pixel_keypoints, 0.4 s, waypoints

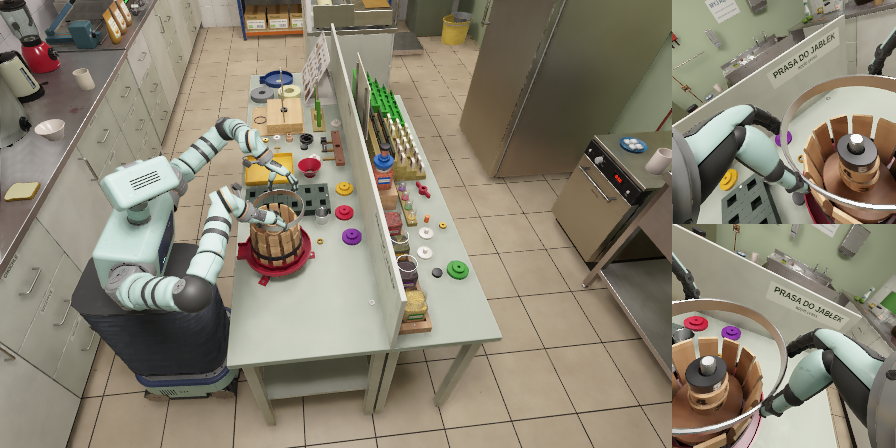R -208 5 1256, 8 39 92, 98 12 -13, 75, tips 6 -4 104, 15 85 105, 4 84 105. L -190 -115 1366, 1 89 46, -100 -1 4, 75, tips 7 5 104, 14 -85 104, 3 -82 105. Base. Camera 1221, 0 -67 -74

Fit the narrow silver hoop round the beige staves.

R421487527419506524443511526t506501501i503498501m500500500 L438412521429459520452460520t506499501i503502501m500500500 B500500500
